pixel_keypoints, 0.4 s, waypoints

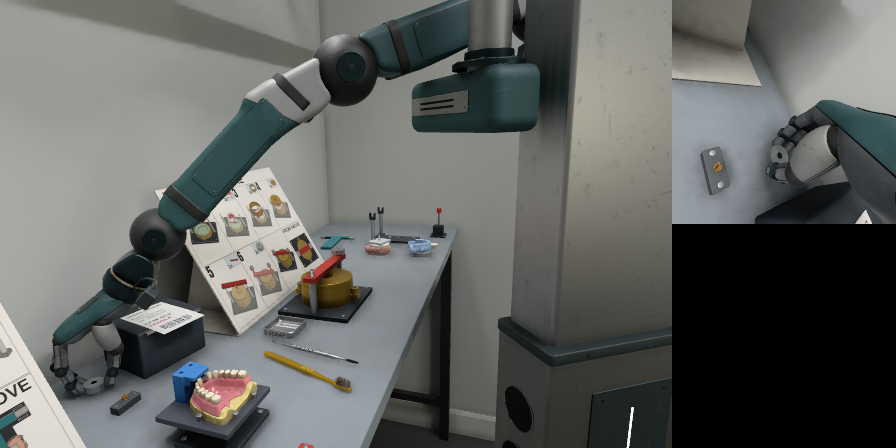R -354 230 637, 4 97 23, -97 9 -21, 22, tips 14 28 124, 24 64 126, 6 65 125. Base. Camera 364, -4 -98 -22

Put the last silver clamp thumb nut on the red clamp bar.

R241522470266642467245645472t503520494i498489497m500491497 B500500500
